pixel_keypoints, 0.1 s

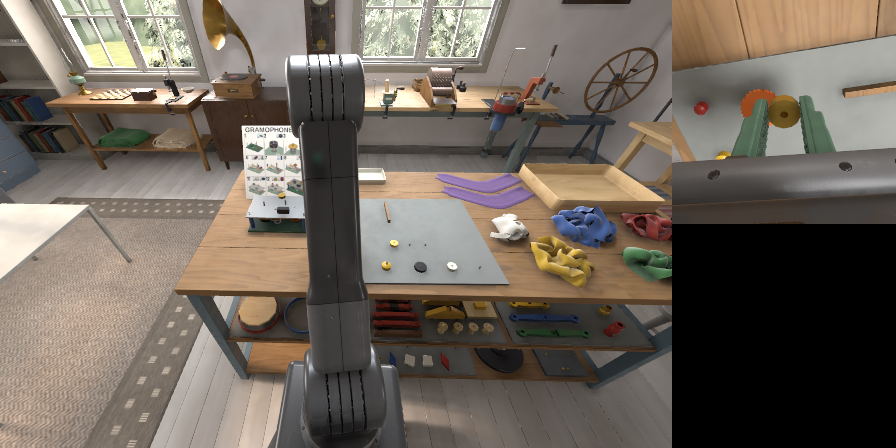R 15 -48 872, -1 75 66, 8 -66 75, 27. Base. Head 3 41. Camera 679, 0 -75 -66

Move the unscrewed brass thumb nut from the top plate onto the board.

R521433493518482506521476481 B500500500 E499500
